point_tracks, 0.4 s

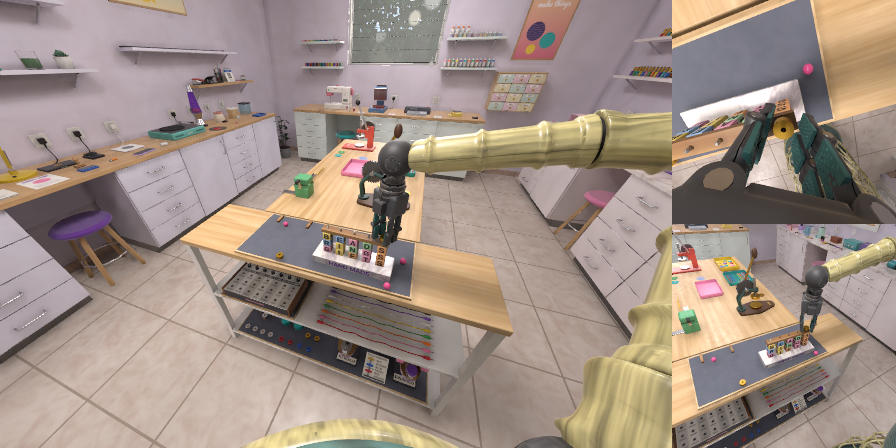R 145 32 667, 1 81 59, 59 47 -65, 33. Base. Head -12 36. Camera 579, 0 -81 -59
0: (389.1, 198.6, 0.597)
1: (377.2, 229.4, 0.685)
2: (390.4, 238.4, 0.650)
base: (0.000, 0.000, 0.000)
head: (-0.209, 0.627)

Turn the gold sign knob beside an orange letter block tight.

0: (389.0, 198.8, 0.597)
1: (374.6, 232.5, 0.673)
2: (392.7, 235.4, 0.662)
